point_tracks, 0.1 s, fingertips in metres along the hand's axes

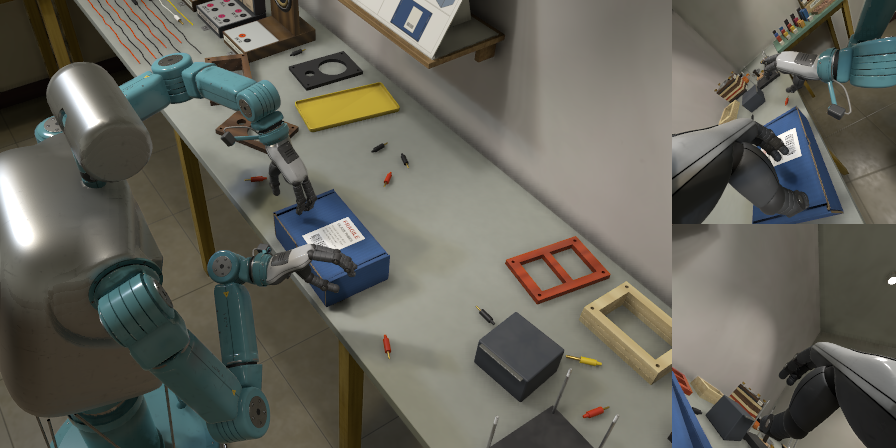R 10 103 1362, 88 43 18, 42 -57 -71, 57, tips 15 11 124, 21 82 126, 4 83 125. L -101 -53 1515, -7 67 74, -74 -53 41, 58, tips 15 -11 124, 21 -83 126, 4 -84 125. Base. Camera 1969, -1 -70 -71
0: (284.2, 249.7, 1.341)
1: (331.8, 286.5, 1.389)
2: (348.9, 265.9, 1.335)
3 thumb: (0.015, 0.011, 0.124)
4 index: (0.021, 0.082, 0.126)
5 middle: (0.004, 0.083, 0.125)
10: (288.9, 156.6, 1.426)
11: (274.8, 189.1, 1.531)
12: (300.9, 207.7, 1.499)
13 thumb: (0.015, -0.011, 0.124)
14 index: (0.021, -0.083, 0.126)
15 middle: (0.004, -0.084, 0.125)
base: (0.000, 0.000, 0.000)

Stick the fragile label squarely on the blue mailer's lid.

0: (284.2, 249.7, 1.340)
1: (331.7, 286.6, 1.389)
2: (348.9, 265.8, 1.335)
4 index: (0.021, 0.083, 0.126)
10: (275.6, 139.0, 1.444)
11: (262.2, 172.1, 1.548)
12: (287.7, 190.4, 1.516)
13 thumb: (0.015, -0.010, 0.124)
14 index: (0.021, -0.084, 0.126)
15 middle: (0.004, -0.084, 0.126)
